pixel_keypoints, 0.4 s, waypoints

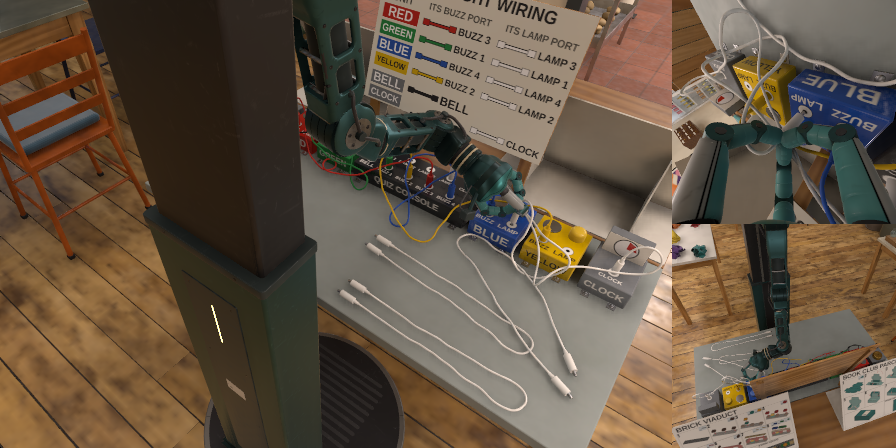R 373 -29 1017, 71 54 45, -24 -41 88, 1, tips 0 -10 137, 5 3 134, -9 5 138. Base. Camera 781, 1 -71 -70

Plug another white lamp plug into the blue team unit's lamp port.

R643433506681486504673479509t500515488i485491486m521488481 B500500500
